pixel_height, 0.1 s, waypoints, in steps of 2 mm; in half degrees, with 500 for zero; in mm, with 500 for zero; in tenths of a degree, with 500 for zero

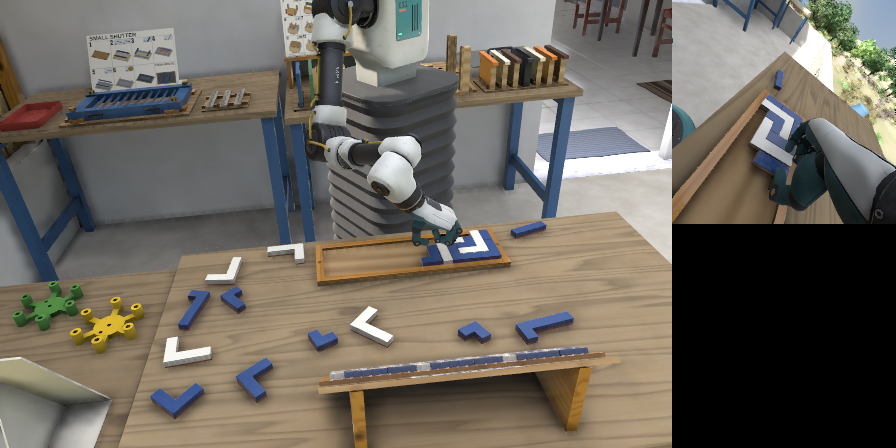R 171 669 978, -1 100 3, 100 1 5, 16, tips 18 25 107, 17 69 108, 6 43 74, -10 41 66, -21 39 59. Base. Camera 1536, -4 52 85, 100 8 0

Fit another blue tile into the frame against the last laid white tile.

R435245433499500500499t500500500i500500500m500500499r500500500l500500500 B507503529
